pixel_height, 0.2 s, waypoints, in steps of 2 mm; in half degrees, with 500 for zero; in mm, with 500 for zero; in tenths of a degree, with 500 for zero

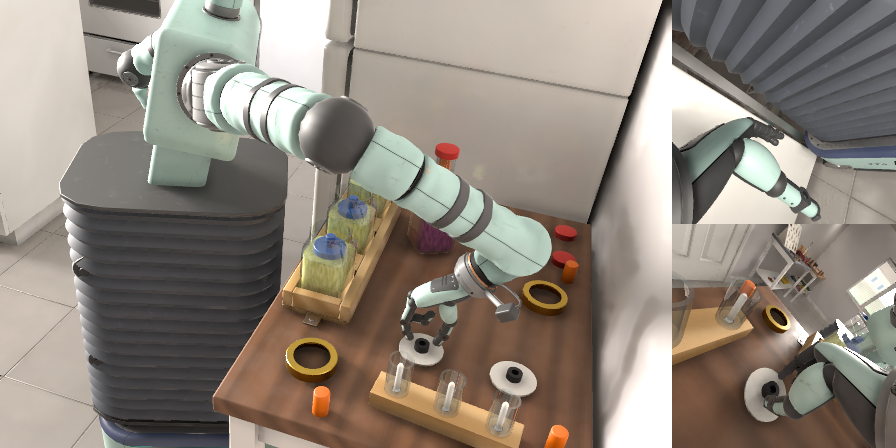R 182 667 730, 0 100 0, -97 0 22, 16, tips 13 20 104, 13 60 106, 6 37 62. L -207 1008 1489, 0 100 0, -68 0 73, 81, tips 13 10 103, 18 -89 104, 3 -89 105. Base. Camera 1521, 4 55 84, 100 -8 0

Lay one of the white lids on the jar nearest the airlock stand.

R422341422500500500513t500491500i500507500m500500500 L229226257 B500500500
